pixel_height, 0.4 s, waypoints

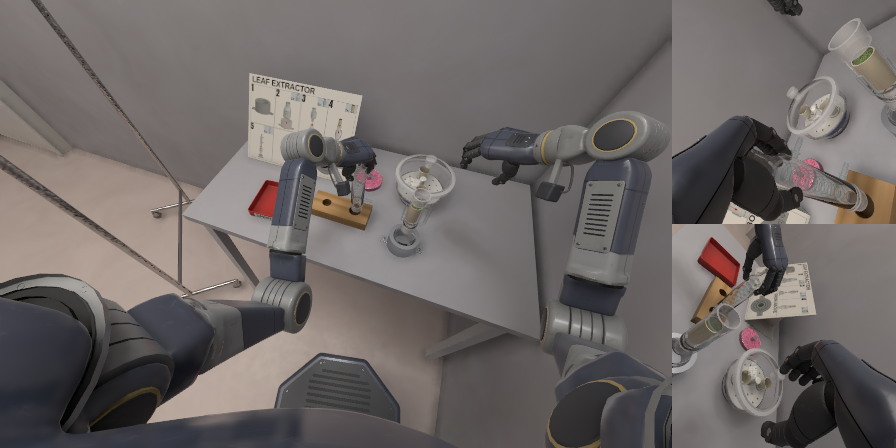R 334 413 425, 11 94 32, -76 -12 63, 60, tips 15 9 125, 21 85 125, 4 84 126, -12 85 121, -28 87 109. L 64 493 504, 11 94 33, -86 26 -45, 34, tips 15 -20 124, 21 -69 126, 4 -69 126, -12 -63 121, -28 -65 109. Base. Camera 705, 0 83 56, 100 0 0

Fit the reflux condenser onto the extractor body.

R480171292500500500501t500500500i500500501m500500500r500500500l500500500 L376154291499499501485t503472492i499516496m501510497r500499500l500500500 B500500500
